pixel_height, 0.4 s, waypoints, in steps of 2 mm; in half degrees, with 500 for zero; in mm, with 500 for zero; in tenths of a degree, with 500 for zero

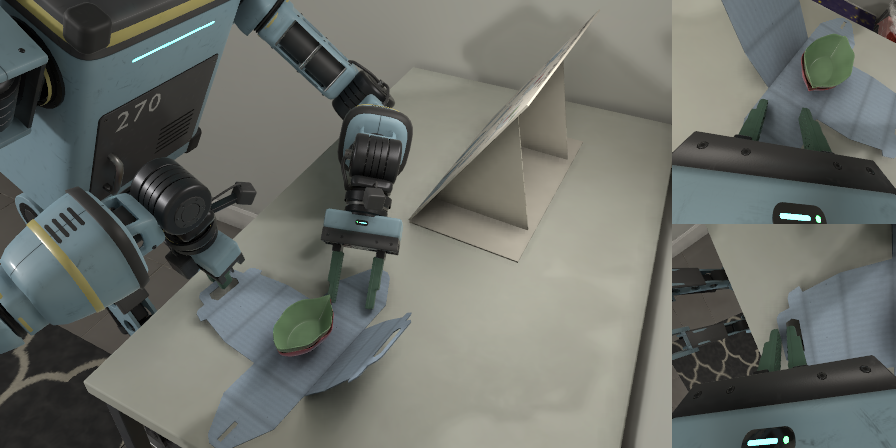R -174 598 596, 9 95 31, 80 12 -60, 10. L 21 607 562, -18 66 -73, -97 0 24, 45. Base. Camera 1443, 0 64 77, 100 0 0

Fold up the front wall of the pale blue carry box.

R221264437520500527498 L351300414502500500500 B500500500
